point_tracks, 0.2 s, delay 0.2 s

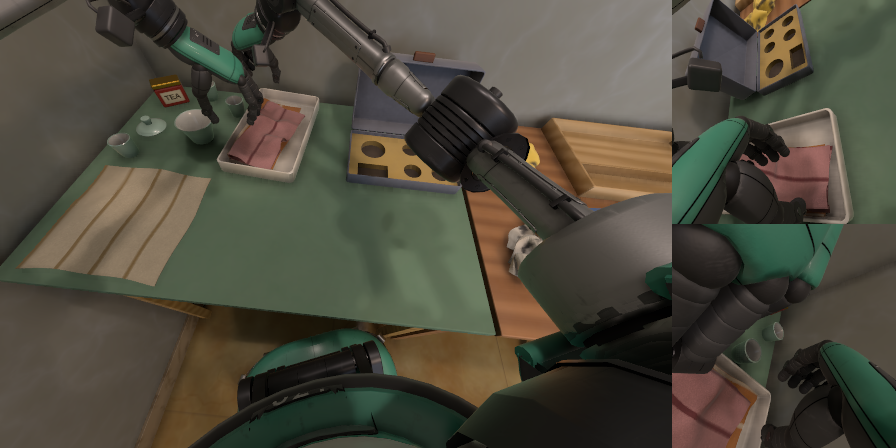R -174 -356 530, -1 9 100, -95 -32 2, 50, tips 15 14 125, 21 79 126, 4 80 125, -12 79 122, -27 82 110. L -205 -211 441, -19 48 85, -95 14 -29, 50, tips 15 -16 124, 21 -81 125, 4 -82 125, -13 -85 122, -27 -83 111. Base. Head -15 47. Camera 420, 6 -49 -87
0: (240.6, 22.6, 0.410)
1: (275.3, 77.0, 0.529)
2: (247.4, 67.9, 0.530)
3: (0.015, 0.014, 0.125)
4: (0.021, 0.079, 0.126)
5: (0.004, 0.080, 0.125)
6: (-0.012, 0.079, 0.122)
7: (-0.027, 0.082, 0.110)
10: (214.2, 45.0, 0.338)
11: (210.8, 115.9, 0.430)
12: (249.4, 115.9, 0.451)
13: (0.015, -0.016, 0.124)
14: (0.021, -0.081, 0.125)
15: (0.004, -0.082, 0.125)
16: (-0.013, -0.085, 0.122)
17: (-0.027, -0.083, 0.111)
base: (0.000, 0.000, 0.000)
head: (-0.262, 0.820)

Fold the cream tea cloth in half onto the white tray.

0: (240.6, 22.6, 0.410)
1: (275.4, 77.0, 0.529)
2: (247.4, 67.9, 0.530)
5: (0.004, 0.079, 0.125)
10: (209.9, 45.6, 0.331)
11: (207.9, 119.7, 0.423)
12: (251.9, 116.1, 0.446)
13: (0.015, -0.009, 0.125)
14: (0.021, -0.084, 0.126)
15: (0.004, -0.084, 0.125)
17: (-0.028, -0.087, 0.109)
